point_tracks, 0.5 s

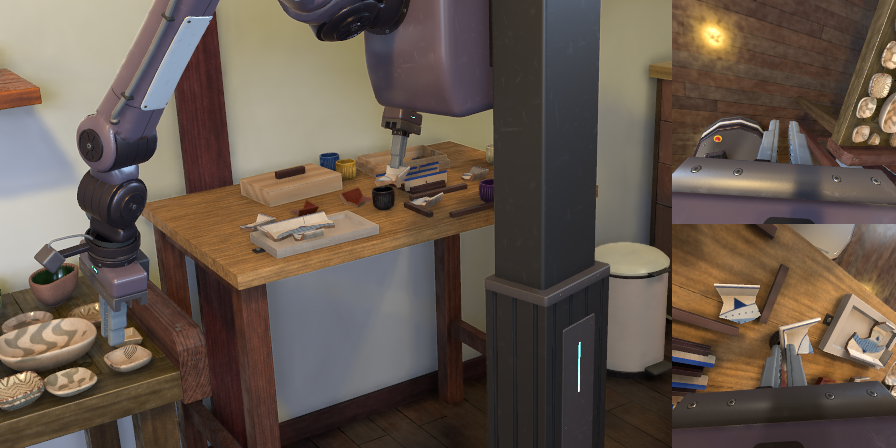R 136 -136 2118, -14 99 2, -49 -5 -87, 5. L -300 144 1269, -12 86 49, -58 -46 67, 11. Base. Camera 653, -6 -95 -32
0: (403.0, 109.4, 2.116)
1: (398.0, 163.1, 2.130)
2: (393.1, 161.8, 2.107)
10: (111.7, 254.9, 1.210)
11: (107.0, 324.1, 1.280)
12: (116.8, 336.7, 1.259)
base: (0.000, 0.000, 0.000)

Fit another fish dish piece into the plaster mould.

0: (397.2, 111.3, 2.091)
1: (389.5, 165.2, 2.108)
2: (388.3, 164.9, 2.088)
10: (111.5, 255.3, 1.209)
11: (106.8, 324.6, 1.279)
12: (116.6, 337.2, 1.258)
